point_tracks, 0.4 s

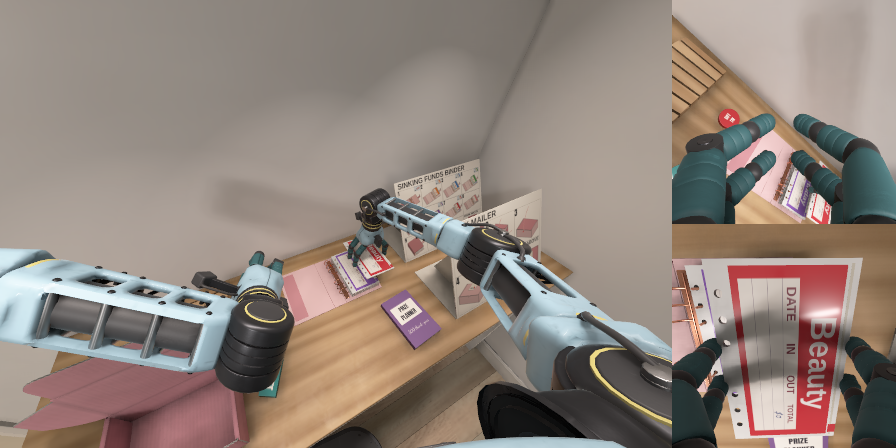R 108 104 777, -1 74 67, 90 -28 32, 100, tips 19 -58 132, 19 58 132, -19 58 132, -19 -58 132. L -155 99 446, -32 -12 94, 46 -89 5, 14, tips 18 15 131, 19 -15 131, -19 -15 131, -19 15 131. Base. Camera 1484, 0 -73 -68
0: (370.1, 227.8, 0.696)
1: (350.9, 258.6, 0.758)
2: (380.7, 247.4, 0.796)
3: (0.019, -0.058, 0.132)
4: (0.019, 0.058, 0.132)
5: (-0.019, 0.058, 0.132)
6: (-0.019, -0.058, 0.132)
10: (256.4, 299.2, 0.333)
11: (261.0, 265.3, 0.447)
12: (252.8, 280.7, 0.445)
13: (0.018, 0.015, 0.131)
14: (0.019, -0.015, 0.131)
15: (-0.019, -0.015, 0.131)
16: (-0.019, 0.015, 0.131)
base: (0.000, 0.000, 0.000)

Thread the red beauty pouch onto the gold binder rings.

0: (361.5, 234.4, 0.701)
1: (345.4, 263.7, 0.766)
2: (371.6, 253.5, 0.798)
3: (0.019, -0.045, 0.134)
4: (0.019, 0.036, 0.135)
5: (-0.019, 0.036, 0.135)
6: (-0.019, -0.036, 0.135)
10: (256.2, 299.2, 0.333)
11: (260.8, 265.4, 0.447)
12: (252.7, 280.6, 0.445)
16: (-0.019, 0.015, 0.132)
